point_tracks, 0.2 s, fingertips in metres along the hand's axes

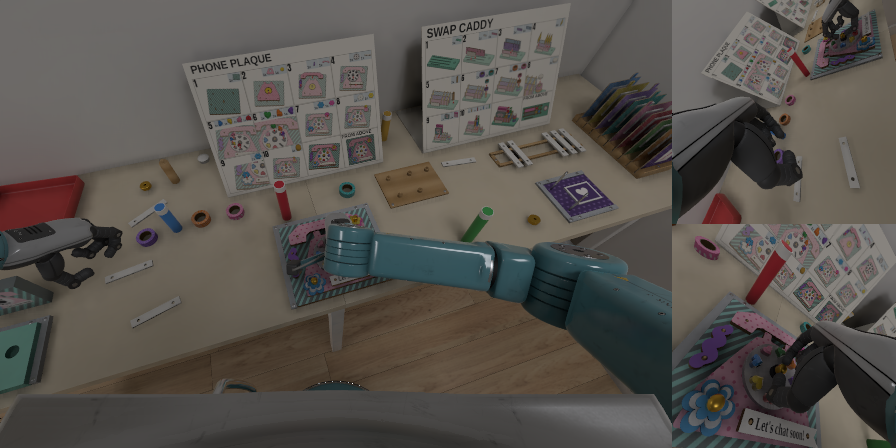R 1 55 649, 1 54 84, -4 -84 54, 9, tips 18 29 106, 18 62 108, 7 44 64. L -392 69 507, 0 54 84, -51 73 -46, 13, tips 18 -27 106, 17 -67 108, 6 -43 74. Base. Head 0 57. Camera 1389, 0 -54 -84
0: (334.6, 217.3, 0.549)
1: (335.6, 254.5, 0.642)
2: (335.0, 242.6, 0.657)
3 thumb: (0.018, 0.029, 0.106)
4 index: (0.018, 0.062, 0.108)
5 middle: (0.007, 0.044, 0.064)
10: (43.1, 226.6, 0.406)
11: (92.7, 272.1, 0.500)
12: (109.8, 256.4, 0.515)
13 thumb: (0.018, -0.027, 0.106)
14 index: (0.017, -0.067, 0.108)
15 middle: (0.006, -0.043, 0.074)
base: (0.000, 0.000, 0.000)
head: (0.000, 0.999)

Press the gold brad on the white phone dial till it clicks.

0: (334.6, 216.4, 0.546)
1: (335.6, 253.9, 0.639)
2: (335.0, 241.8, 0.655)
4 index: (0.018, 0.064, 0.108)
5 middle: (0.006, 0.044, 0.071)
10: (43.1, 226.6, 0.406)
11: (92.6, 272.2, 0.500)
12: (109.9, 256.4, 0.515)
13 thumb: (0.017, -0.027, 0.106)
